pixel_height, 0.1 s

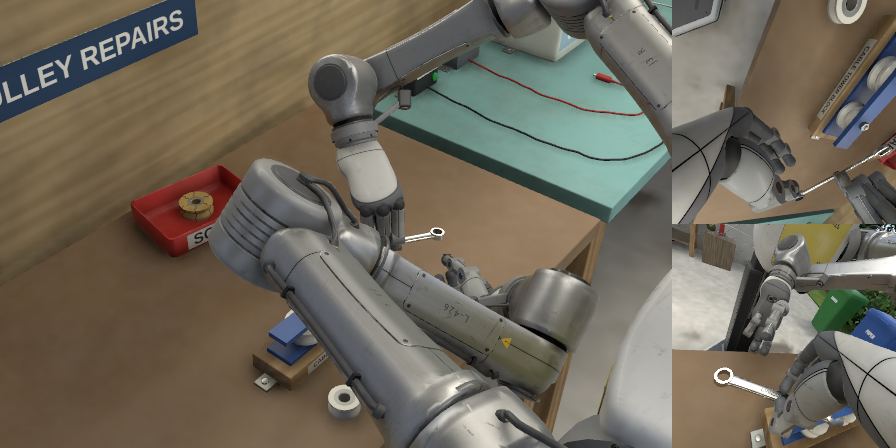R 82 756 930, 15 99 -3, 22 -6 -97, 0, tips 18 39 122, 19 61 124, 7 48 69, -11 46 62. L 159 758 867, -37 0 93, 0 -100 0, 16, tips 16 -35 134, 26 -67 135, 7 -67 135, -11 -44 71. Base. Camera 861, 0 61 79, 100 -1 0

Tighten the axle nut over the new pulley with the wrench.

R389241105t499508497i501493497m500500499r500500500 L440261103496501501501t500500500i500500500m500500500r500500500 B500500500
